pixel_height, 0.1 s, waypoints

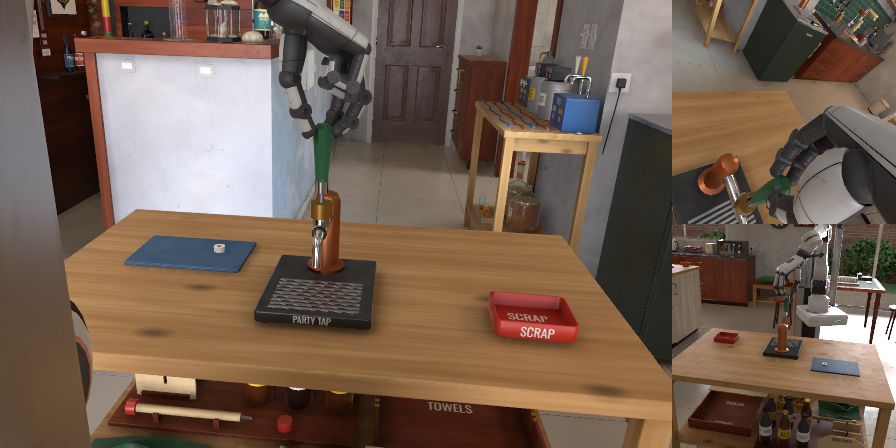R -20 149 838, 0 100 -3, 86 2 51, 18, tips 22 49 175, 34 88 177, 7 90 176, -14 60 79, -31 60 72. Camera 443, 1 34 94, 100 -3 0

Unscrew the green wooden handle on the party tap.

R321123296503450500486t502535485i497485495m501485493r500500499l501499501
